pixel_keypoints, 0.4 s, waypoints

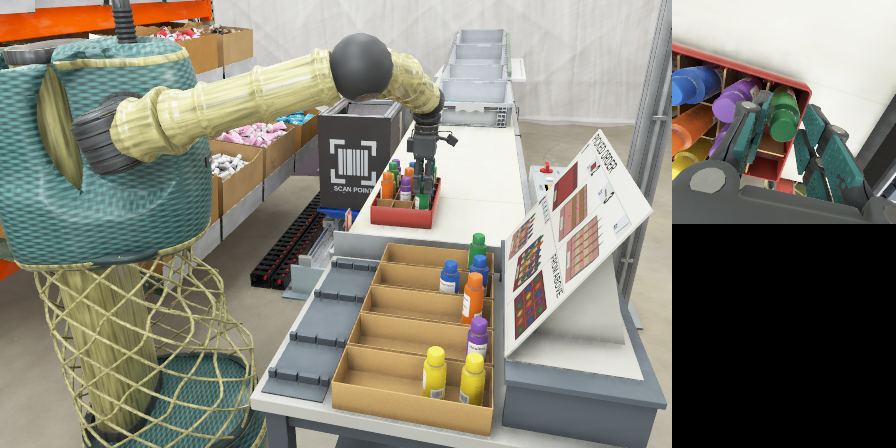R 244 -110 1469, 2 91 41, -27 40 -88, 36. Base. Camera 631, -2 -91 -41

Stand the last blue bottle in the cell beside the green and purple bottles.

R589360487 B500500500
